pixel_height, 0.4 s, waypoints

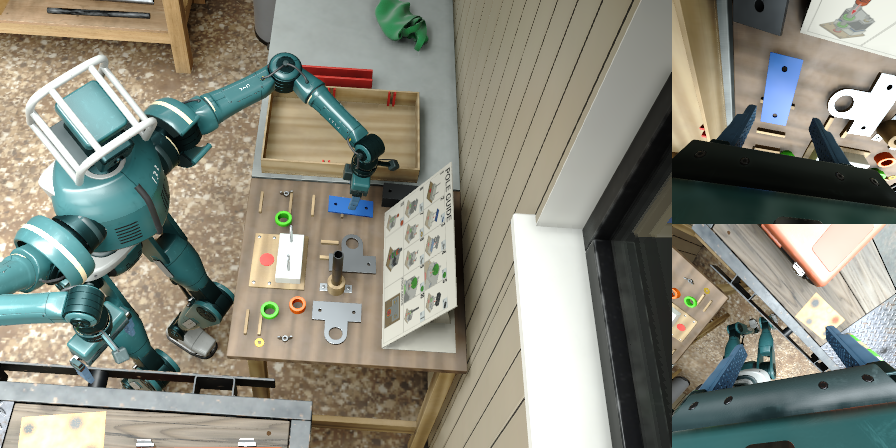R -399 1460 622, 0 100 0, -54 0 -84, 110. L 112 1777 1243, -15 99 1, -6 0 -100, 74. Base. Camera 1871, 3 84 54, 100 -4 0

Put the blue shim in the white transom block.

R108352411 L351204022500498499500 B500500500
